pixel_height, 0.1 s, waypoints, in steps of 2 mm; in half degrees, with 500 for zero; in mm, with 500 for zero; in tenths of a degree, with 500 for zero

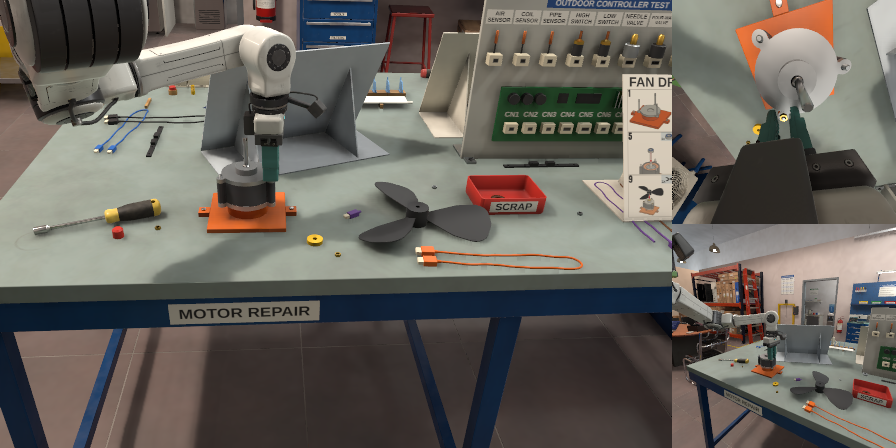R -104 492 1024, 0 100 0, -4 0 100, 19. Base. Camera 1479, 2 51 86, 100 -4 0

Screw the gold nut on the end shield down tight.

R270171492500501500481 B500500500
